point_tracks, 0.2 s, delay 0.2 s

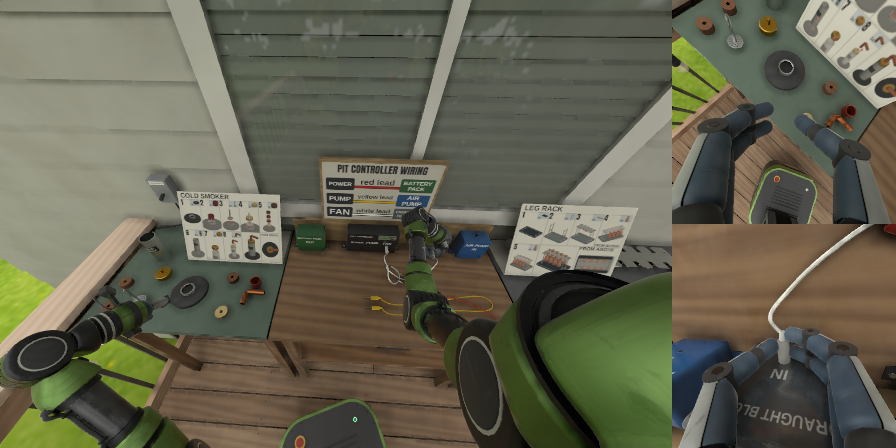R 412 128 951, 24 70 68, -97 14 21, 8, tips 0 -14 144, 12 9 146, -12 12 146. L -491 230 603, -25 19 95, 81 -49 31, 23, tips 0 20 145, 12 -20 147, -12 -20 147. Base. Head -17 46. Camera 824, 0 -69 -72
0: (433.4, 234.3, 0.870)
1: (435.4, 252.7, 0.948)
2: (428.5, 253.4, 0.954)
3: (0.000, -0.014, 0.144)
4: (0.012, 0.009, 0.146)
5: (-0.012, 0.012, 0.146)
10: (123.9, 317.8, 0.489)
11: (161.1, 303.6, 0.610)
12: (144.0, 313.4, 0.596)
13: (0.000, 0.020, 0.145)
14: (0.012, -0.020, 0.147)
15: (-0.012, -0.020, 0.147)
base: (0.000, 0.000, 0.000)
head: (-0.302, 0.801)

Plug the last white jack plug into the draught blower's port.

0: (433.2, 234.3, 0.871)
1: (437.2, 252.4, 0.947)
2: (426.2, 253.5, 0.956)
3: (0.000, -0.021, 0.145)
4: (0.012, 0.020, 0.147)
5: (-0.012, 0.020, 0.147)
10: (123.7, 318.0, 0.489)
11: (161.0, 303.7, 0.609)
12: (143.9, 313.5, 0.596)
13: (0.000, 0.021, 0.145)
14: (0.012, -0.020, 0.146)
15: (-0.012, -0.020, 0.146)
